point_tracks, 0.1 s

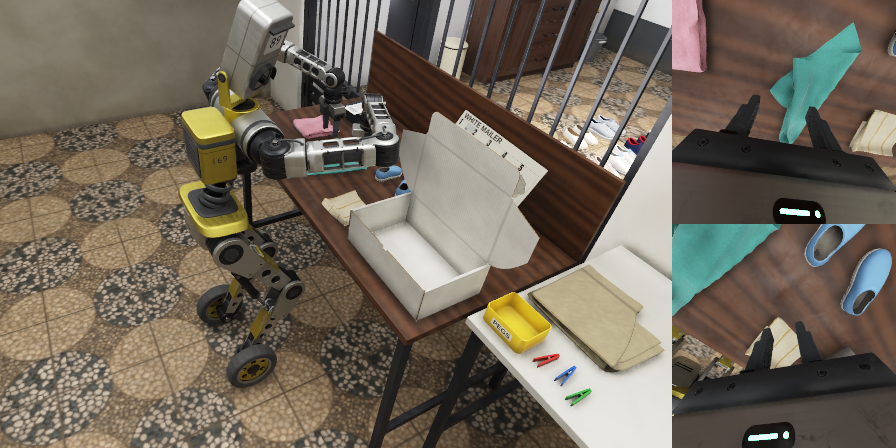R 102 -234 1692, -8 77 64, 100 7 4, 32. L -22 -362 1838, -8 76 64, 49 59 -64, 65. Base. Camera 1824, 8 -76 -64
0: (368.2, 126.6, 1.615)
1: (356.6, 156.3, 1.691)
2: (371.1, 157.4, 1.693)
10: (331.7, 99.9, 1.761)
11: (334.7, 134.0, 1.811)
12: (324.1, 123.8, 1.865)
base: (0.000, 0.000, 0.000)

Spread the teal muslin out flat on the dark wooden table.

0: (368.4, 123.1, 1.647)
1: (357.1, 152.7, 1.721)
2: (371.3, 152.9, 1.728)
10: (329.4, 101.6, 1.766)
11: (332.0, 135.1, 1.819)
12: (322.5, 125.8, 1.868)
